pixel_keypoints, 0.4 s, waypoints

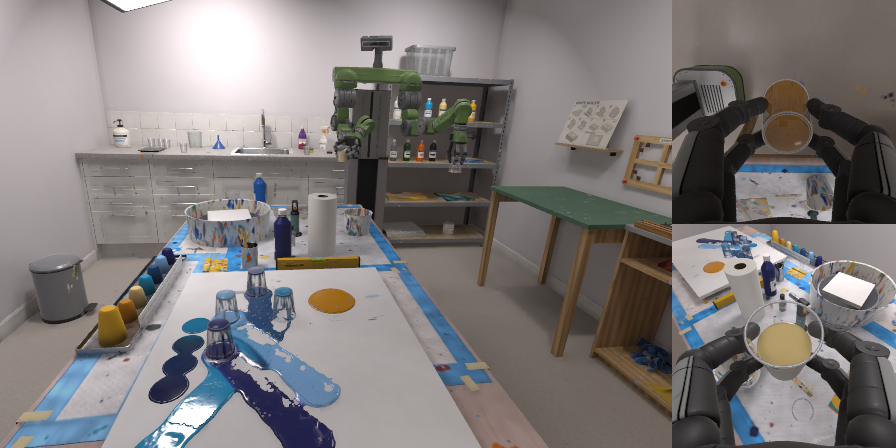R 33 -336 1739, -48 68 -55, -84 -20 50, 45, tips 18 -30 146, 18 31 146, -18 29 146, -18 -29 146. L 604 -317 1842, -3 95 31, 13 31 -94, 36, tips 19 29 146, 18 -23 146, -18 -20 146, -18 26 146. Base. Camera 559, 3 -95 -31

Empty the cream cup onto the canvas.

R517373500511395502502393498t500509498i500486497m500487497r500512497 L621369500620406504616404496t499494499i499509497m499506498r499491498 B497491502
